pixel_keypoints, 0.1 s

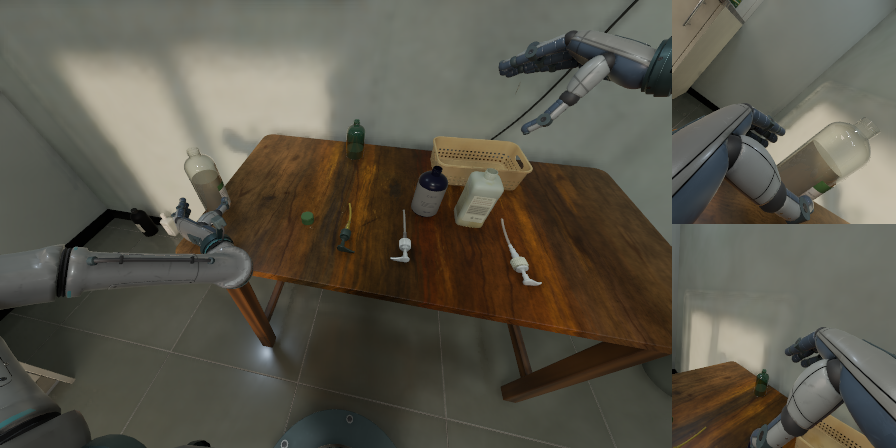R 286 -203 399, -61 30 74, -17 -95 24, 93, tips 15 -10 122, 21 103 119, 4 105 123, -13 105 119, -28 102 98. L -326 -53 625, -7 -70 71, 100 -5 5, 82, tips 15 1 122, 21 -96 121, 4 -96 123, -12 -96 120, -28 -96 101. Camera 492, 0 -68 -73

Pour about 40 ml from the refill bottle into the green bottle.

R791208501 L357502544390451537354453539t500494500i500504501m500506500r500508500l500504502
